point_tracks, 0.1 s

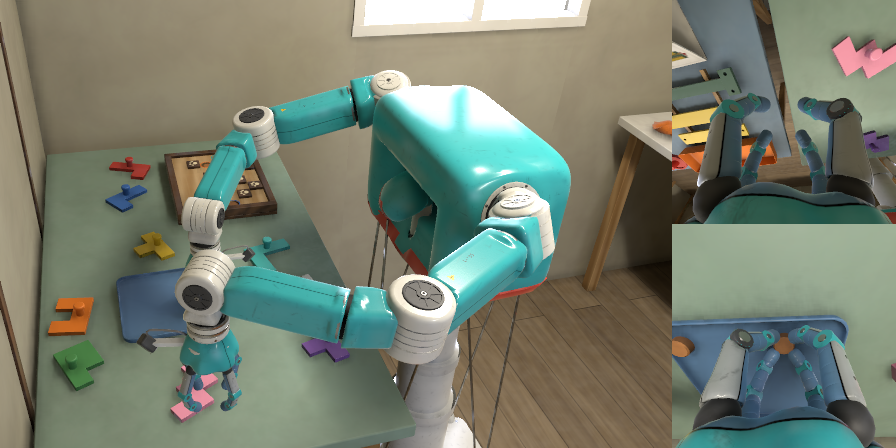R -270 162 1488, -5 83 55, -48 46 -75, 19, tips 0 -16 123, 16 0 122, 0 17 122, -16 0 122. L -189 258 1070, -6 84 54, -78 -38 50, 45, tips 0 29 123, 29 0 123, 0 -29 123, -29 0 123. Base. Camera 993, 6 -83 -55
0: (204.7, 253.6, 1.422)
1: (213.0, 294.6, 1.503)
2: (201.7, 304.5, 1.474)
3: (0.000, -0.016, 0.123)
4: (0.016, 0.000, 0.122)
5: (0.000, 0.017, 0.122)
6: (-0.016, 0.000, 0.122)
10: (207.8, 333.0, 1.005)
11: (196.3, 382.0, 1.086)
12: (225.4, 403.3, 1.054)
13: (0.000, 0.029, 0.123)
14: (0.029, 0.000, 0.123)
15: (0.000, -0.029, 0.123)
16: (-0.029, 0.000, 0.123)
base: (0.000, 0.000, 0.000)

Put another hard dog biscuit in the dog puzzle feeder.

0: (204.0, 243.4, 1.412)
1: (210.2, 287.0, 1.487)
2: (203.1, 293.1, 1.469)
3: (0.000, -0.007, 0.119)
4: (0.002, 0.000, 0.115)
5: (0.000, 0.003, 0.115)
6: (-0.003, 0.000, 0.116)
10: (208.0, 332.8, 1.005)
11: (196.5, 381.8, 1.086)
12: (225.6, 403.1, 1.054)
13: (0.000, 0.028, 0.123)
14: (0.028, 0.000, 0.123)
16: (-0.028, 0.000, 0.123)
